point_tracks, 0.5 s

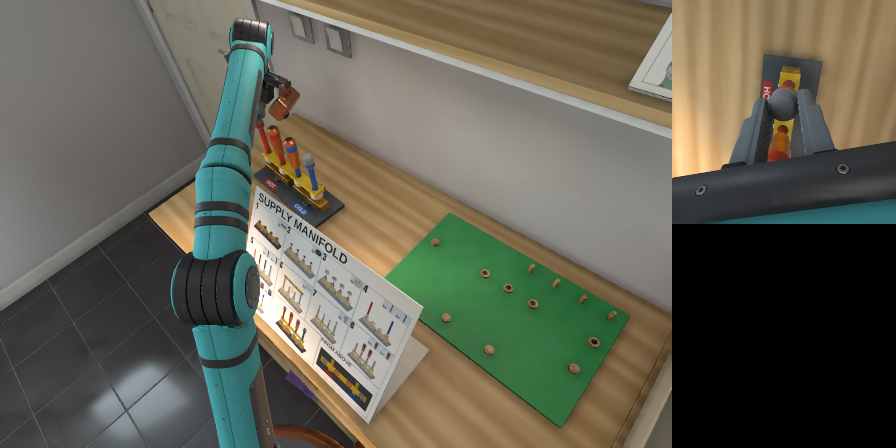R -209 -286 1052, -12 51 86, 48 -73 49, 25. Base. Camera 833, -13 -61 -78
0: (253.9, 78.9, 0.949)
1: (251.6, 120.8, 1.040)
2: (261.3, 110.8, 1.063)
base: (0.000, 0.000, 0.000)

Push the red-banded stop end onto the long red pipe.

0: (255.8, 85.8, 0.964)
1: (254.3, 125.6, 1.058)
2: (262.1, 117.4, 1.076)
